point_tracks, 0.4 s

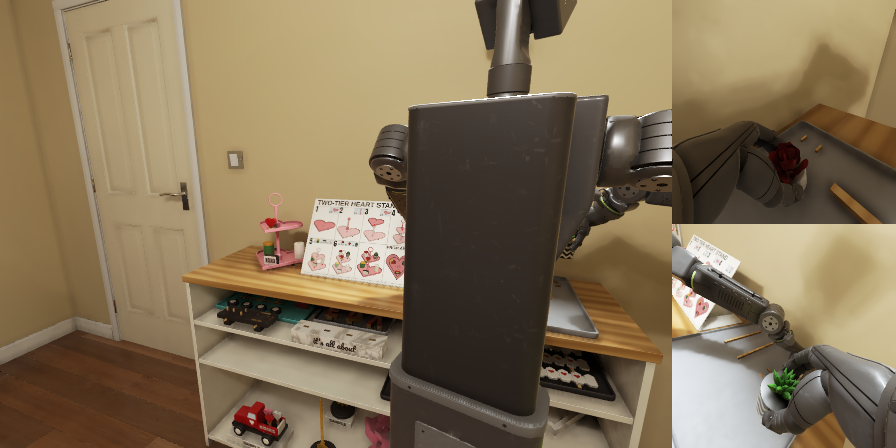R 606 53 891, -33 92 22, 1 -23 97, 40, tips 13 11 105, 20 64 105, 5 63 105, -8 36 47, -18 35 43. L 655 166 1117, 38 91 -15, -68 17 -71, 34, tips 12 -15 105, 20 -61 105, 5 -61 105, -8 -34 49, -18 -33 45. Base. Camera 463, -2 -98 -22
0: (587.5, 200.6, 0.865)
1: (572.8, 246.5, 0.862)
2: (558.1, 240.0, 0.920)
3: (0.013, 0.011, 0.105)
4: (0.020, 0.064, 0.105)
5: (0.005, 0.063, 0.105)
6: (-0.008, 0.036, 0.047)
7: (-0.018, 0.035, 0.043)
10: (516.7, 239.9, 1.135)
11: (531.3, 275.6, 1.098)
12: (535.7, 271.1, 1.136)
13: (0.012, -0.015, 0.105)
14: (0.020, -0.061, 0.105)
15: (0.005, -0.061, 0.105)
16: (-0.008, -0.034, 0.049)
17: (-0.018, -0.033, 0.045)
base: (0.000, 0.000, 0.000)

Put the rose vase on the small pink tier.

0: (587.4, 200.4, 0.865)
1: (570.7, 245.5, 0.869)
2: (559.6, 240.6, 0.913)
3: (0.013, 0.024, 0.103)
4: (0.019, 0.057, 0.104)
5: (0.005, 0.057, 0.103)
6: (-0.008, 0.035, 0.047)
7: (-0.018, 0.034, 0.044)
10: (506.2, 221.5, 1.068)
11: (520.1, 258.7, 1.033)
12: (525.6, 256.0, 1.057)
13: (0.013, -0.028, 0.102)
14: (0.019, -0.055, 0.104)
15: (0.005, -0.055, 0.103)
16: (-0.009, -0.035, 0.047)
17: (-0.018, -0.035, 0.043)
